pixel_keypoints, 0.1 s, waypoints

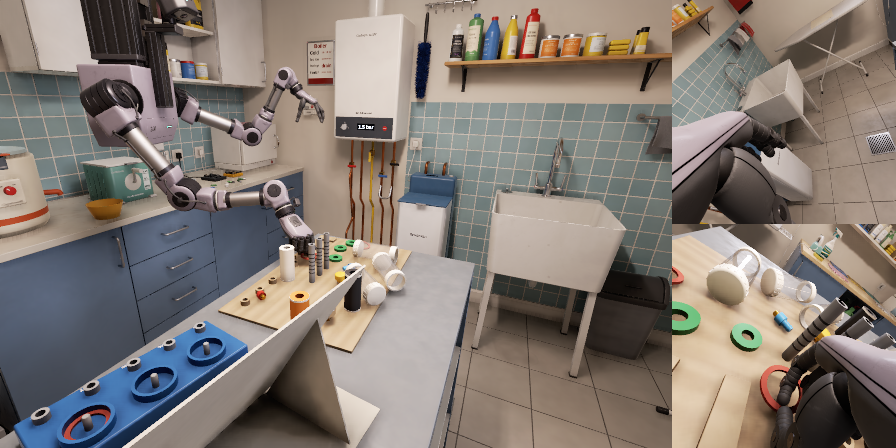R -108 102 1122, -1 94 33, 75 22 -62, 0, tips 16 38 108, 21 53 109, 5 44 65, -12 41 58, -27 39 53. L -128 -502 1651, -1 94 33, -100 -1 0, 96, tips 15 12 123, 26 -105 124, 5 -106 125, -16 -106 122, -40 -102 103. Base. Camera 496, 1 -94 -33

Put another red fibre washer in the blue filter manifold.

R461465460460519461464521461t501504498i500495497m500501499r500501499l500501499 L472304500 B500500500
